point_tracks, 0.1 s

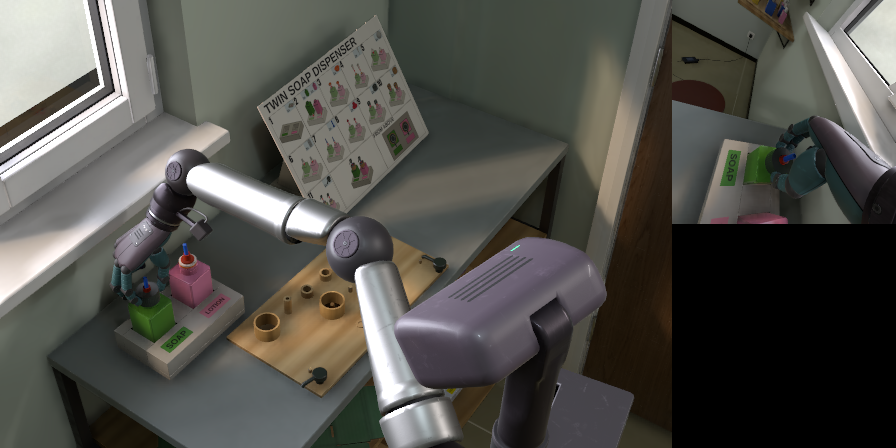R -329 117 1692, 2 74 67, -86 35 -37, 32, tips 13 21 124, 25 67 126, 6 69 125, -9 40 59, -21 40 54. Base. Camera 1354, -1 -74 -67
0: (134.7, 239.6, 1.612)
1: (159.2, 284.6, 1.702)
2: (131.3, 295.9, 1.683)
3: (0.013, 0.021, 0.124)
4: (0.025, 0.067, 0.126)
5: (0.006, 0.069, 0.125)
6: (-0.009, 0.040, 0.059)
7: (-0.021, 0.040, 0.054)
base: (0.000, 0.000, 0.000)

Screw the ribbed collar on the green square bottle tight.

0: (136.1, 241.1, 1.616)
1: (157.2, 290.5, 1.698)
2: (135.9, 292.9, 1.694)
3: (0.017, 0.039, 0.120)
4: (0.023, 0.057, 0.123)
5: (0.006, 0.061, 0.123)
6: (-0.010, 0.040, 0.058)
7: (-0.021, 0.041, 0.052)
